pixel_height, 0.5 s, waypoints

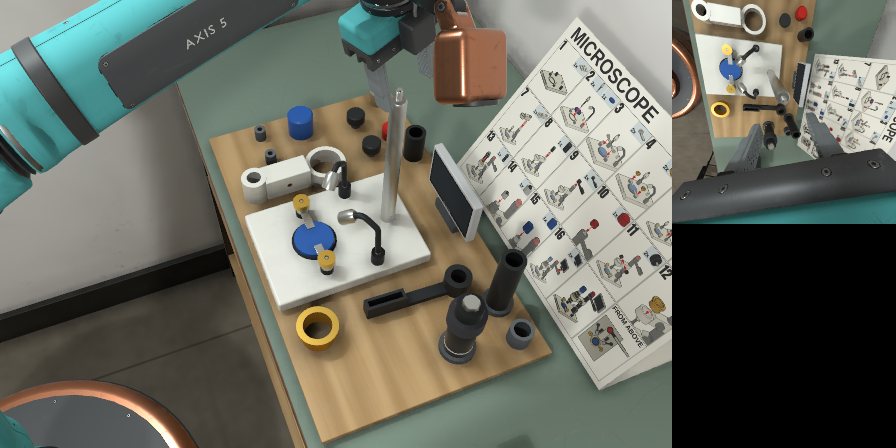R 76 533 571, 19 98 2, 75 -16 64, 58. Camera 864, -1 82 57, 100 1 0

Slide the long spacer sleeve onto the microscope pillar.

R413088346472392481500
